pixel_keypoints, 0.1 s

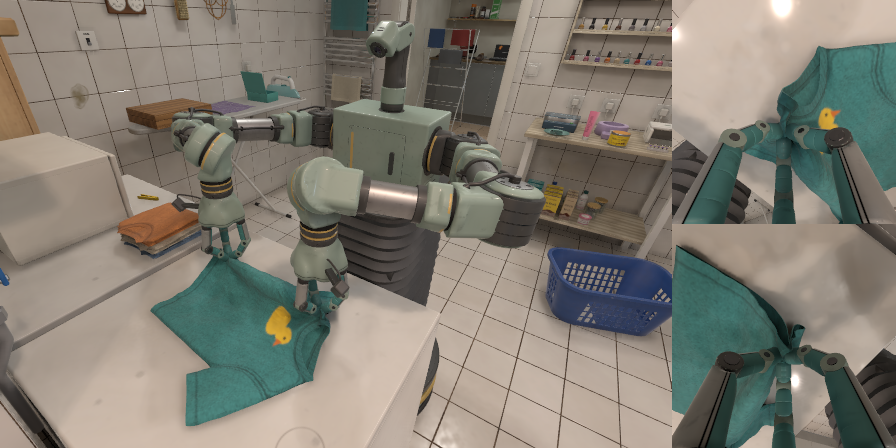R -236 66 760, -2 86 51, 61 -40 69, 2, tips 0 -10 143, 7 4 143, -8 4 143. L -31 150 627, -3 86 51, -61 39 -69, 3, tips 0 10 143, 8 -5 143, -7 -5 143. Base. Camera 1368, 2 -86 -51

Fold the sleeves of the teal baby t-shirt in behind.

R384441475385523469399512484t500520487i475486479m526485478 L485505472478599467491583482t500481488i475515479m524514480 B500500500
